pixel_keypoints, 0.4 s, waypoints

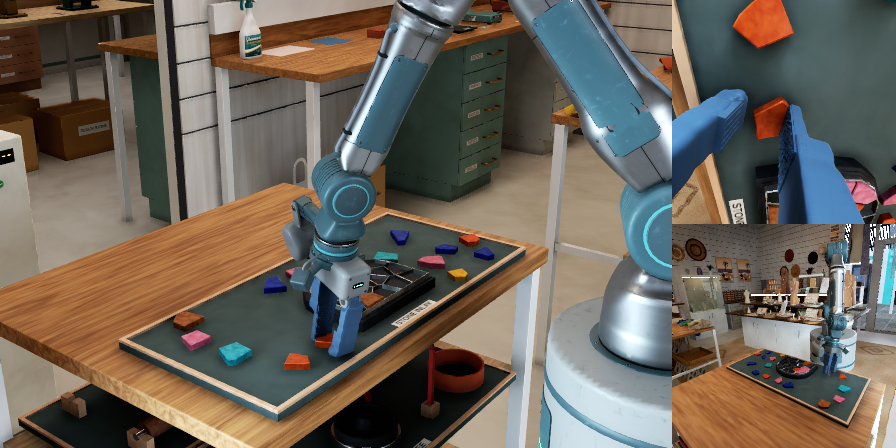R -18 162 1286, -11 85 51, -57 -48 67, 34. Base. Camera 1516, -1 -93 -35

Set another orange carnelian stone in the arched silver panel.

R496563500494670506481651495
